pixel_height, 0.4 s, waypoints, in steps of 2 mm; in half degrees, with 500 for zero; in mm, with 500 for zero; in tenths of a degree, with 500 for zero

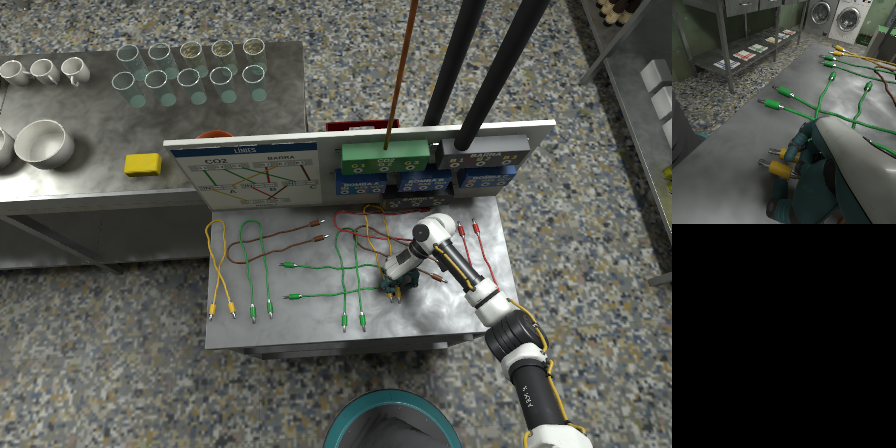R 174 1145 241, 10 88 -46, -98 0 -21, 12, tips 17 28 107, 18 66 108, 6 43 74, -10 40 66, -21 39 60. Base. Camera 2003, -1 93 36, 100 1 0

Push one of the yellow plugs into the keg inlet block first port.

R400291420500500500501t500500500i500500500m500500500r500500500l500500501 B500500500
